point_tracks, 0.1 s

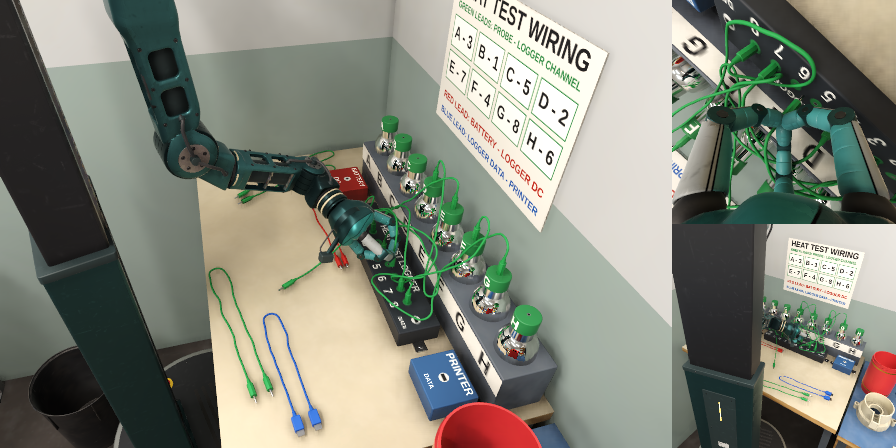R 117 64 1014, 74 60 29, -9 -35 93, 0, tips 0 -10 138, 5 3 135, -9 5 138. Base. Camera 797, 1 -76 -65
0: (348.8, 219.1, 0.979)
1: (392.8, 256.3, 1.005)
2: (390.9, 252.3, 1.023)
3: (0.000, -0.010, 0.138)
4: (0.005, 0.003, 0.135)
5: (-0.009, 0.005, 0.138)
base: (0.000, 0.000, 0.000)

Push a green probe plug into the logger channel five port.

0: (349.3, 214.0, 0.987)
1: (393.2, 251.6, 1.010)
2: (390.7, 246.5, 1.035)
3: (0.000, 0.007, 0.124)
4: (-0.012, -0.007, 0.119)
5: (0.011, -0.007, 0.118)
